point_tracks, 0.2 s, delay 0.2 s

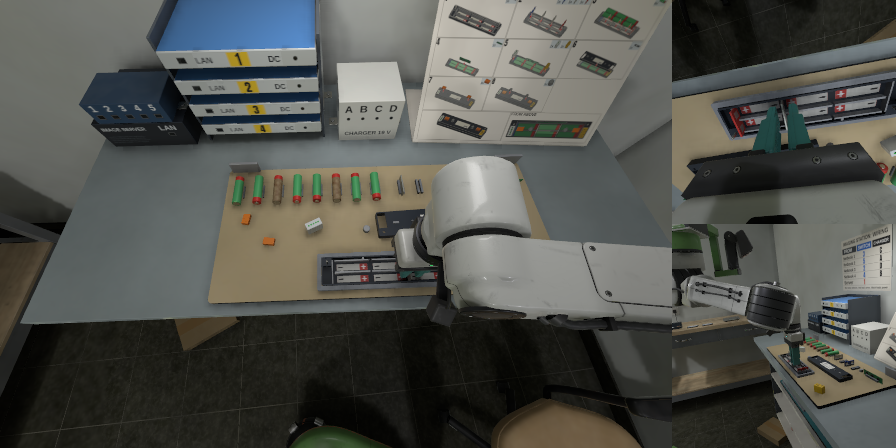R 133 78 441, 0 43 90, -100 4 -2, 15. Base. Head 18 65. Camera 471, 0 -42 -91
0: (434.6, 243.0, 0.332)
1: (419.9, 266.6, 0.441)
2: (400.1, 267.4, 0.440)
base: (0.000, 0.000, 0.000)
head: (0.317, 1.134)

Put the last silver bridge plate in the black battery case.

0: (439.3, 199.7, 0.322)
1: (423.2, 234.7, 0.431)
2: (402.8, 235.5, 0.430)
